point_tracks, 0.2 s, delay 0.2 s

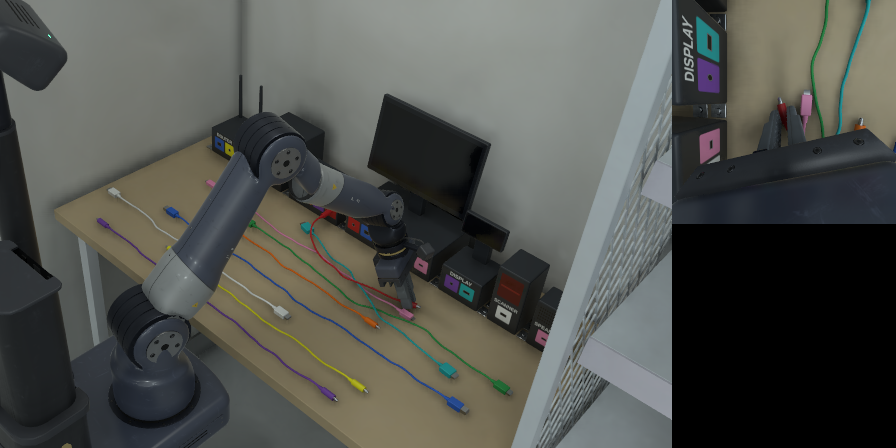R 149 156 1698, 27 84 47, -38 54 -75, 11. Base. Camera 1969, 8 -79 -61
0: (393.2, 250.8, 1.642)
1: (409.7, 294.2, 1.710)
2: (404.8, 303.5, 1.686)
base: (0.000, 0.000, 0.000)

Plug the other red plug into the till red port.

0: (393.5, 246.7, 1.636)
1: (409.7, 290.9, 1.703)
2: (405.4, 299.2, 1.681)
